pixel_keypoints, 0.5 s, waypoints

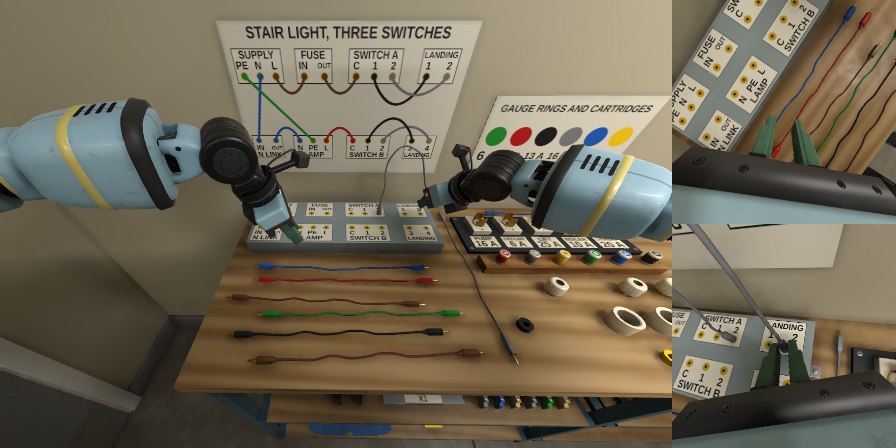R 240 -58 617, -25 14 96, 94 -21 27, 12. L -86 17 476, 30 56 77, 36 68 -64, 23. Base. Head 0 42. Camera 465, 0 -74 -67

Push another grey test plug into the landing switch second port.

R623447515586467514592465509 L427453500461522500455500500 B500500500 E500500
